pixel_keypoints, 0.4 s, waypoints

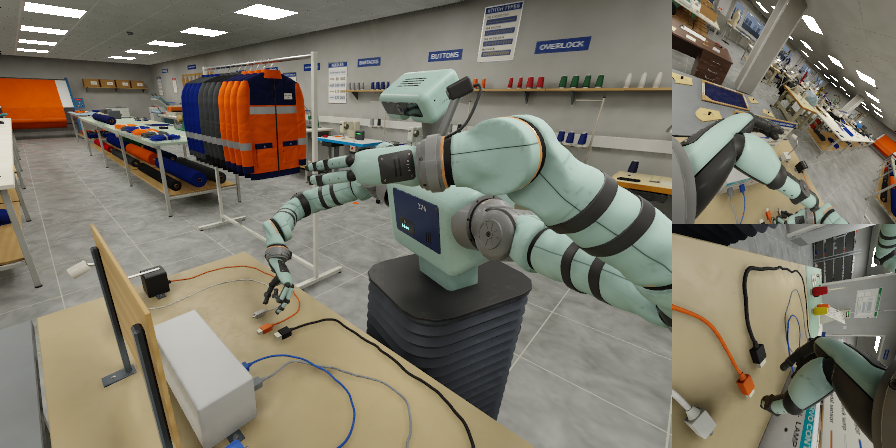R -163 208 831, -42 90 -8, 70 27 -67, 27, tips 13 12 105, 13 66 106, 5 37 62. L 12 -85 451, -45 -17 88, 87 -30 39, 81, tips 13 10 103, 18 -89 104, 3 -89 105. Base. Camera 565, 1 -93 -36

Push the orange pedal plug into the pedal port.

R455560499431618497439628503t500505500i500495500m500500499 L560408499537396499475420499 B501499500
